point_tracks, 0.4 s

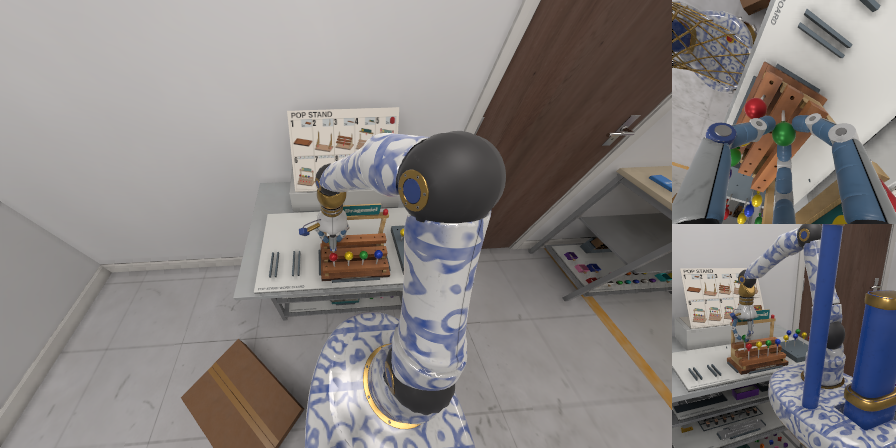R -11 57 717, 0 64 77, -6 -77 64, 25, tips 0 -20 146, 17 10 146, -19 11 146. Base. Camera 738, 0 -64 -77
0: (331.0, 215.9, 0.625)
1: (331.8, 246.6, 0.703)
2: (331.1, 235.1, 0.732)
3: (0.000, -0.020, 0.146)
4: (0.017, 0.010, 0.146)
5: (-0.019, 0.011, 0.146)
base: (0.000, 0.000, 0.000)

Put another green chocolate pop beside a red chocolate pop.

0: (331.3, 214.8, 0.622)
1: (332.2, 247.0, 0.697)
2: (331.4, 233.1, 0.731)
3: (0.000, -0.025, 0.146)
4: (0.021, 0.013, 0.146)
5: (-0.023, 0.013, 0.146)
